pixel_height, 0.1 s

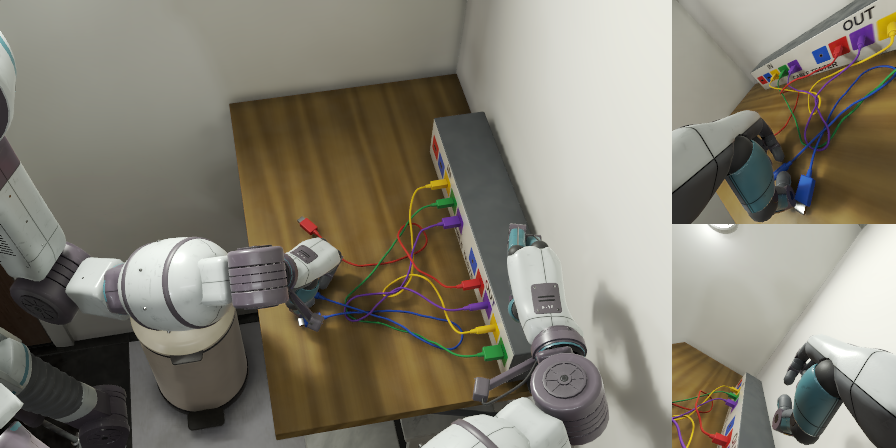R 247 981 632, 3 73 69, -4 -68 73, 8, tips 24 38 133, 26 79 135, 9 55 93. L -46 1205 725, -4 100 8, -54 4 -84, 9, tips 24 -37 133, 26 -78 135, 9 -54 93. Base. Camera 1205, -1 81 59, 100 1 0

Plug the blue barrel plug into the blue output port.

R516266224500500500501t500500499i500501500m500500500 L313294000500500501495t500495500i501505500m500500500 B500500500
